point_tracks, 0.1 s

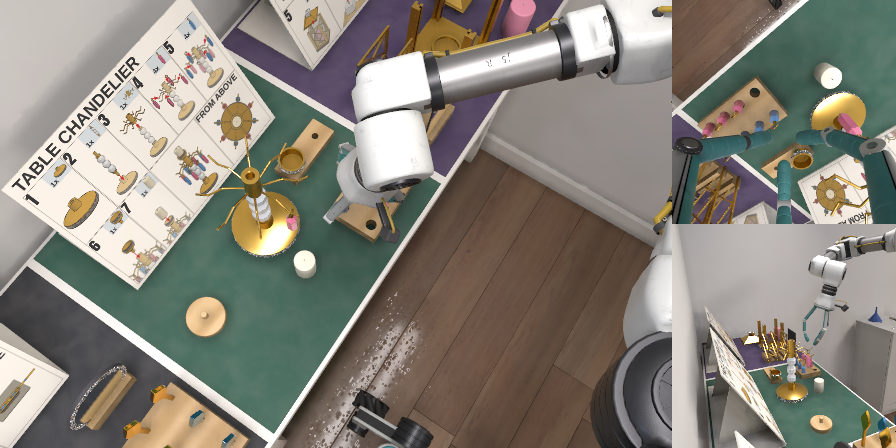R 20 -45 965, -15 11 98, -97 -23 -13, 30, tips 0 -21 199, 19 10 199, -18 11 199. Base. Camera 1078, -1 -34 -94
0: (362.6, 180.6, 0.848)
1: (362.7, 198.1, 0.969)
2: (332.2, 190.7, 0.962)
3: (0.000, -0.021, 0.199)
4: (0.019, 0.010, 0.199)
5: (-0.018, 0.011, 0.199)
base: (0.000, 0.000, 0.000)

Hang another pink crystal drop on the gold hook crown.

0: (393.9, 183.1, 0.900)
1: (390.5, 195.4, 1.022)
2: (361.7, 188.6, 1.015)
4: (0.018, 0.010, 0.199)
